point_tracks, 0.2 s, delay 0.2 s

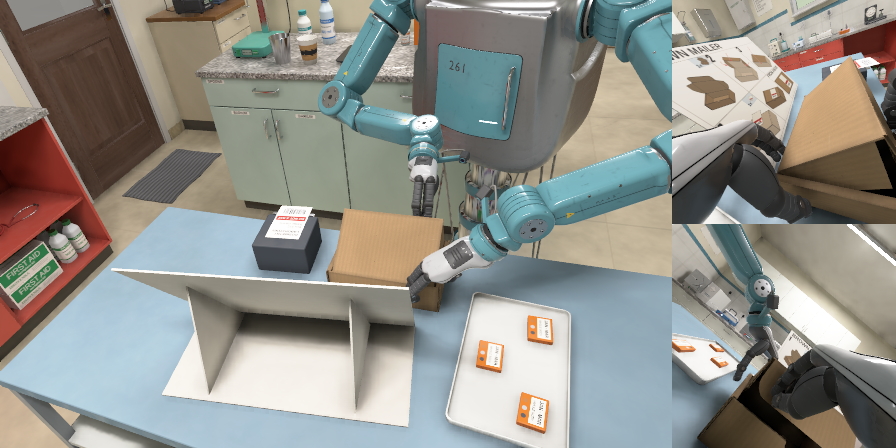R 178 -8 896, -5 100 -1, -30 -3 -95, 0, tips 14 43 123, 22 52 125, 3 50 125. L 179 112 823, -3 54 84, 92 -31 23, 65, tips 15 -6 125, 21 -86 126, 4 -87 125. Base. Camera 676, -11 -78 -62
0: (426.2, 159.4, 0.898)
1: (424.2, 219.2, 0.905)
2: (423.1, 218.8, 0.886)
3: (0.014, 0.043, 0.123)
4: (0.022, 0.052, 0.125)
5: (0.003, 0.050, 0.125)
10: (447.4, 251.6, 0.722)
11: (451.8, 275.7, 0.833)
12: (411.5, 291.6, 0.813)
13: (0.015, -0.006, 0.125)
14: (0.021, -0.086, 0.126)
15: (0.004, -0.087, 0.125)
base: (0.000, 0.000, 0.000)

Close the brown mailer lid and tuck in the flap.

0: (426.0, 160.0, 0.897)
1: (424.0, 219.8, 0.905)
2: (422.9, 219.5, 0.886)
3: (0.014, 0.045, 0.123)
10: (447.7, 246.6, 0.716)
11: (452.1, 271.5, 0.826)
12: (411.6, 287.3, 0.807)
